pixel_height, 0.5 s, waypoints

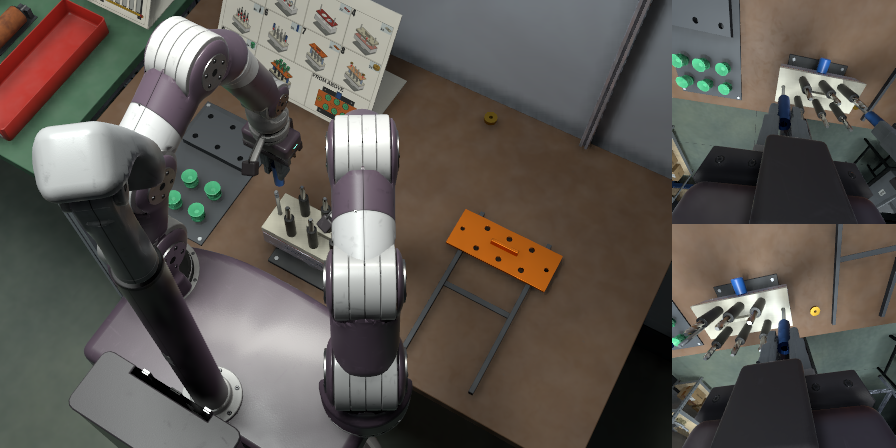R 5 1351 699, 0 100 -1, 86 0 -51, 18. L -151 1325 808, 0 100 -1, 86 0 -51, 18. Base. Camera 1573, -3 89 46, 100 3 0

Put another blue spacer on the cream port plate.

R361226215500501500482 L276167248500500499482 B500500500
